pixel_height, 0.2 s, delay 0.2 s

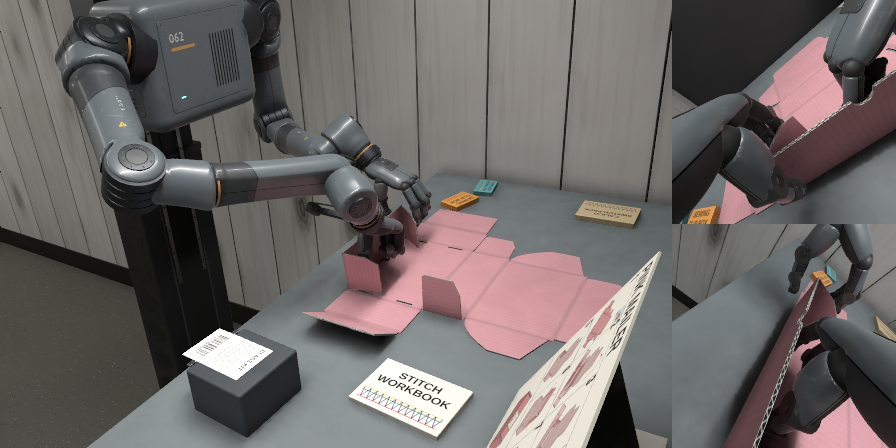R 36 609 1077, 0 100 -1, 55 1 84, 47, tips 17 6 124, 28 95 124, 6 44 75, -13 40 67. L 96 571 1206, 18 98 -10, -82 21 53, 48, tips 17 -14 124, 27 -80 125, 6 -77 124, -15 -77 121. Base. Camera 627, -4 43 90, 100 8 0

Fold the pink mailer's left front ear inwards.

R378273002502500499481t498510500i498480500m500500500r500500500 L401219056500500500465t503469492i499517497m500508498r500504500 B500500499
